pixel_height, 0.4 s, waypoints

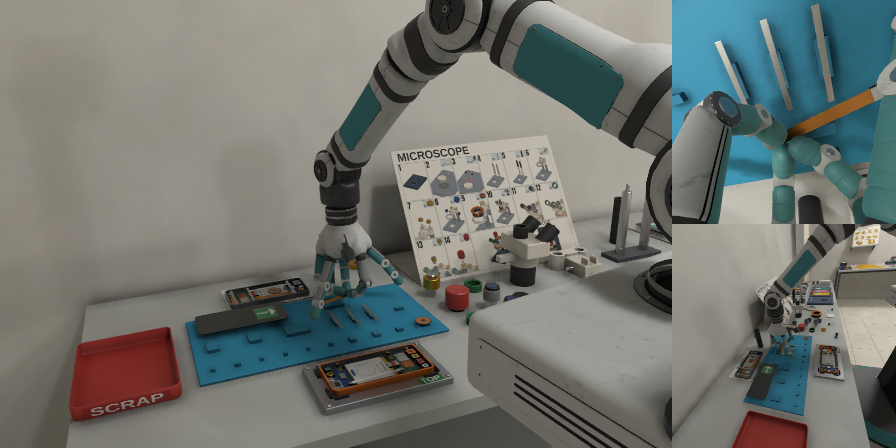R 5 467 997, 4 100 -4, -64 5 77, 5, tips 0 -11 133, 108 -36 133, 7 9 132, -6 8 133, -104 -34 136. Base. Camera 501, -1 31 95, 100 4 0

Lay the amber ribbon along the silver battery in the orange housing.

R347299037499464499496t500502498i499501501m499499499r502498499l500500500 B500500500
